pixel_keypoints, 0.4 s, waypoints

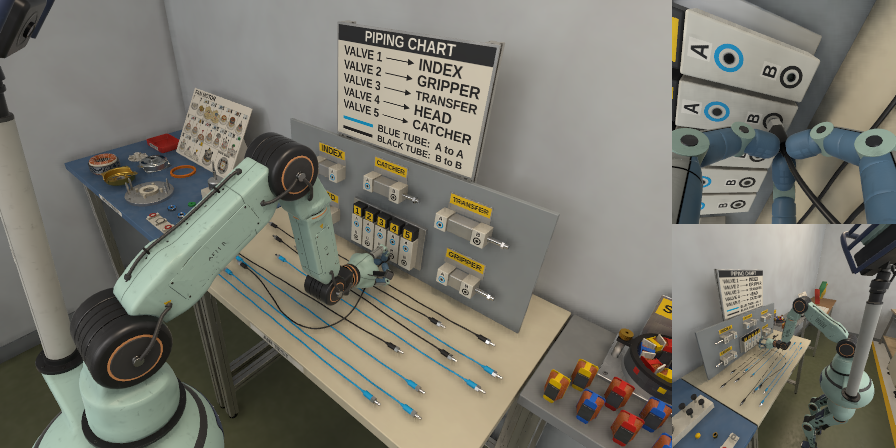R 133 104 1178, 63 -16 76, -31 85 43, 6, tips 0 -13 132, 10 5 132, -9 5 132. Base. Camera 799, 0 -84 -55

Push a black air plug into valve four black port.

R525565509551547510549554507t500505498i494498497m504498497 B500500500
